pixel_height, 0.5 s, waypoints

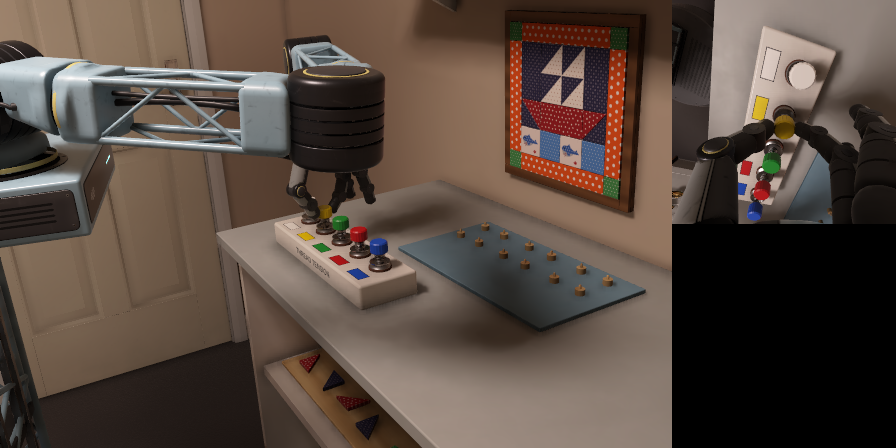R -62 440 1304, 0 100 0, 77 -1 64, 24, tips 0 -24 176, 30 94 177, 0 23 178, -30 94 176. Base. Camera 541, -3 35 94, 100 8 0

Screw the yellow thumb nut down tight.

R322204101500591500485t500509497i500500500m500484494r500501500 B500500500
